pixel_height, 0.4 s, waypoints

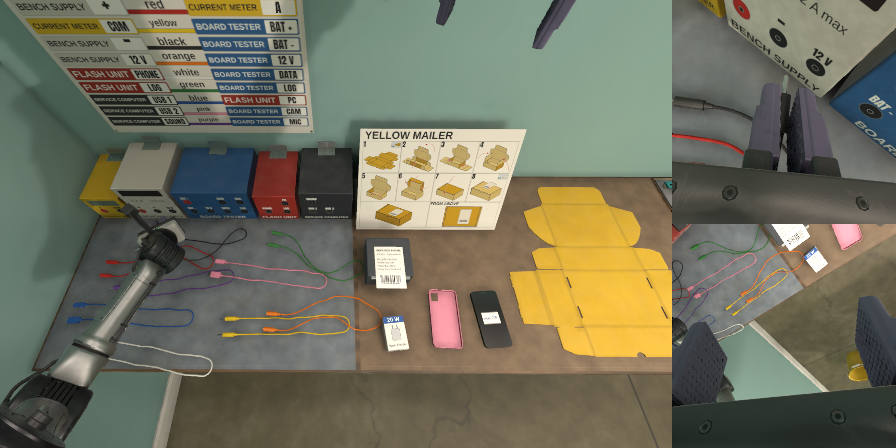R 172 180 355, 0 100 0, 90 0 -43, 94. L -480 737 401, -45 53 72, 85 0 53, 10. Base. Camera 823, 0 88 48, 100 0 0

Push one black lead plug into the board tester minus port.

R494016643 L179226083500550499491 B500500500
